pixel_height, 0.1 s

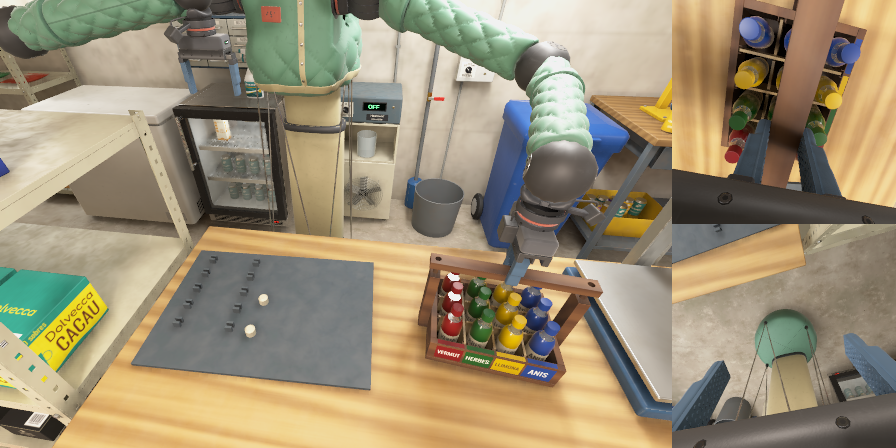R -309 245 856, 0 100 0, -98 0 18, 110. L 318 444 412, 0 100 0, -26 0 -97, 27. Base. Camera 643, 0 62 78, 100 1 0

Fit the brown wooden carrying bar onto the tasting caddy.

R214088398500500500500 L509273194500500500473 B500500500
